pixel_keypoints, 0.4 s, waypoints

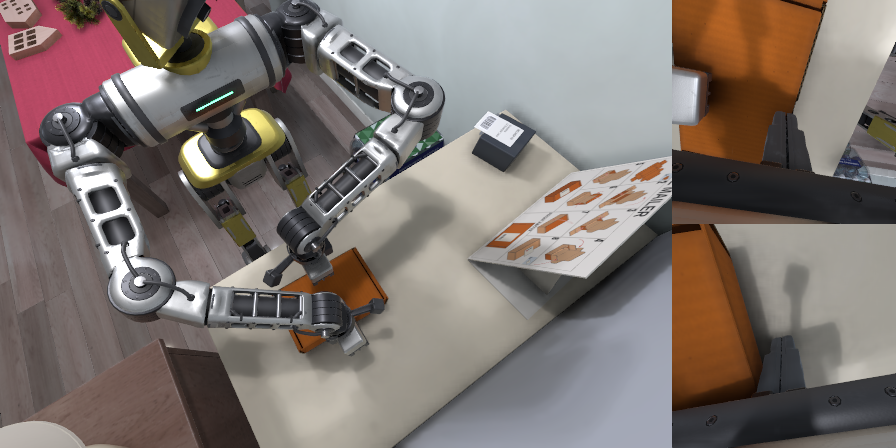R 49 256 735, 34 47 82, 46 67 -58, 0. L -47 100 706, 6 43 90, -51 -77 39, 0. Base. Camera 800, -5 -42 -91

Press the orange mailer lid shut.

R506652442518654461524669457 L474548550478565544484579541 B500500500
